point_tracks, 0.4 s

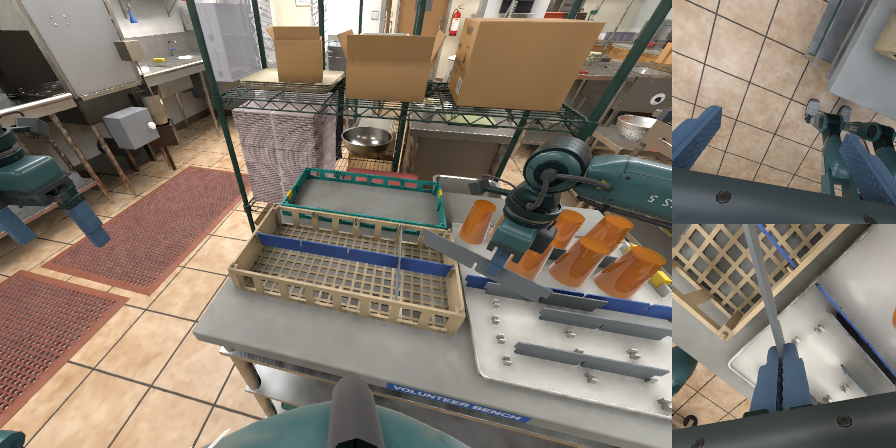R 295 80 477, 1 76 65, 68 -48 55, 2. L -414 18 386, 0 76 65, 100 3 -4, 110. Base. Head 3 40. Camera 520, 0 -76 -65
0: (524.2, 215.6, 0.399)
1: (491.7, 269.4, 0.471)
2: (495.8, 262.7, 0.483)
10: (-9.6, 161.6, 0.308)
11: (101.3, 236.5, 0.383)
12: (18.7, 233.4, 0.388)
base: (0.000, 0.000, 0.000)
head: (0.054, 0.702)

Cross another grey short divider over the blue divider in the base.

0: (464.4, 206.5, 0.422)
1: (440.8, 257.9, 0.496)
2: (448.2, 254.1, 0.503)
10: (-9.7, 161.6, 0.308)
11: (101.2, 236.4, 0.383)
12: (18.7, 233.4, 0.388)
